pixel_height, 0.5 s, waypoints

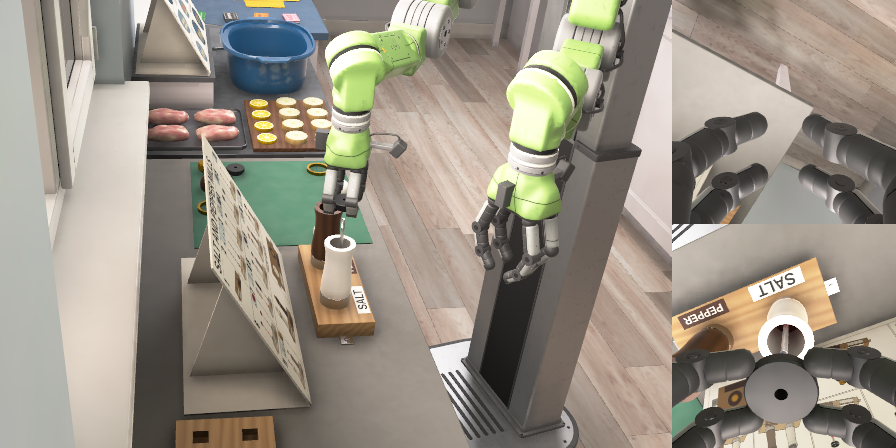R 65 666 1165, 2 100 3, -18 3 -98, 25, tips 19 -23 129, 18 19 129, -18 18 129, -18 -20 130. L 284 599 926, 0 100 0, 60 0 -80, 21, tips 18 18 147, 18 -18 147, -18 -18 146, -18 18 147. Base. Camera 887, 4 51 86, 100 -8 0

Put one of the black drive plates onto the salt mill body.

R341232171497499502484t500501500i500496498m500497499r500506498 L508263287500500500501t500501500i500500499m500501500r500500500 B500500500
